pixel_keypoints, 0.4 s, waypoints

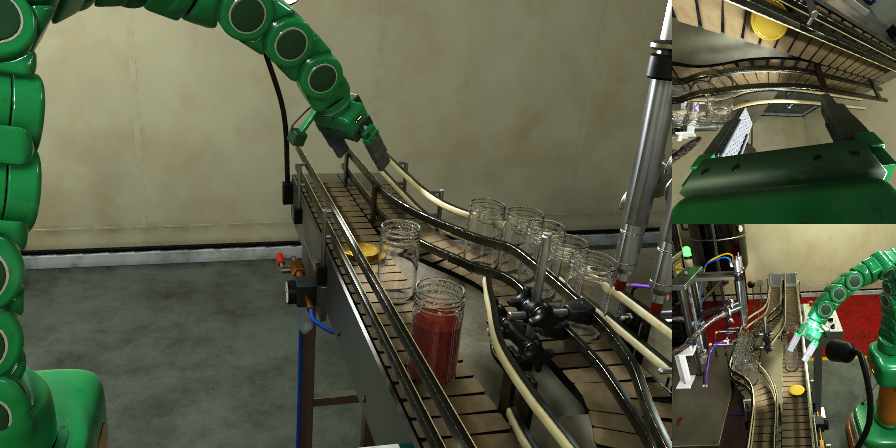R 47 -128 1165, 40 59 70, -70 -29 65, 94. Camera 496, 4 -93 -35

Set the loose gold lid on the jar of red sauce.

R520348534544450511520413525
